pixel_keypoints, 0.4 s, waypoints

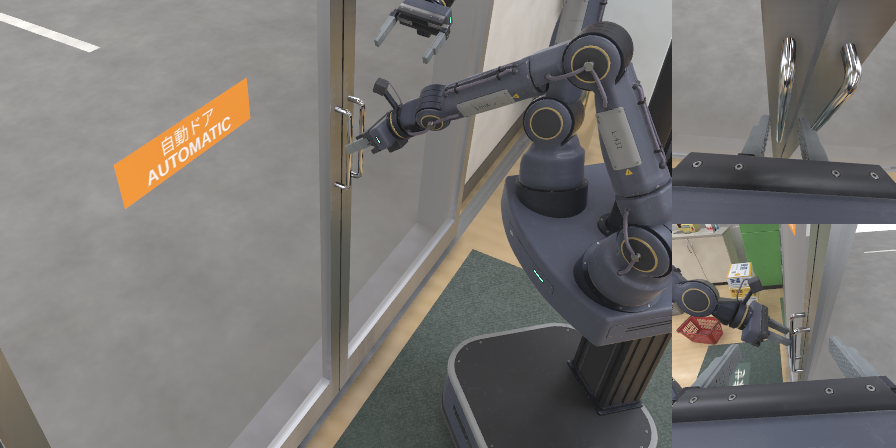R 144 -379 1442, -54 80 -28, -82 -41 41, 110. L 45 -174 1444, -65 22 73, 54 -55 64, 35. Camera 1789, 0 -76 -65

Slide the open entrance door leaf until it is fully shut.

R593178500591250500540224500 L592342457560356470538386450
